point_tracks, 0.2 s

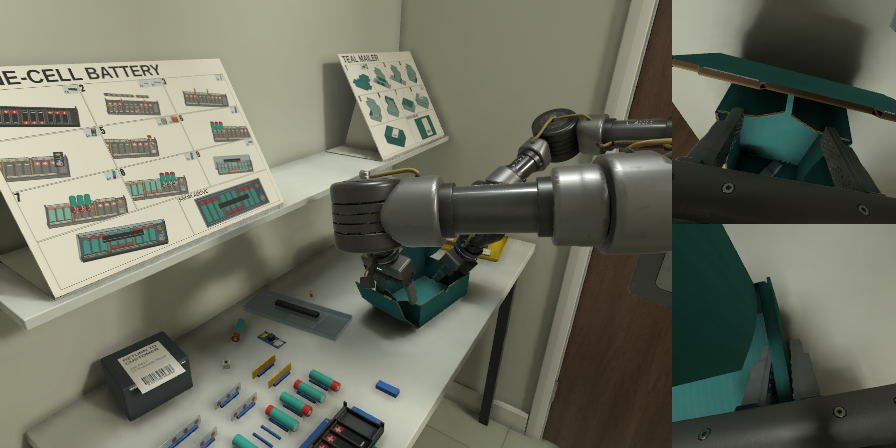R 286 142 1169, -34 61 72, 71 -33 62, 14. L 144 159 1000, 31 72 62, -70 -26 67, 77. Base. Camera 613, 0 -92 -39
0: (463.4, 250.0, 1.083)
1: (435.7, 277.4, 1.159)
2: (442.6, 272.3, 1.180)
10: (384.1, 256.2, 0.926)
11: (380.6, 283.4, 1.033)
12: (413.6, 298.6, 0.968)
base: (0.000, 0.000, 0.000)

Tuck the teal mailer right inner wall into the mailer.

0: (463.1, 258.6, 1.092)
1: (433.8, 282.5, 1.171)
2: (440.7, 277.4, 1.192)
10: (384.3, 263.5, 0.934)
11: (381.2, 291.2, 1.038)
12: (413.8, 306.2, 0.972)
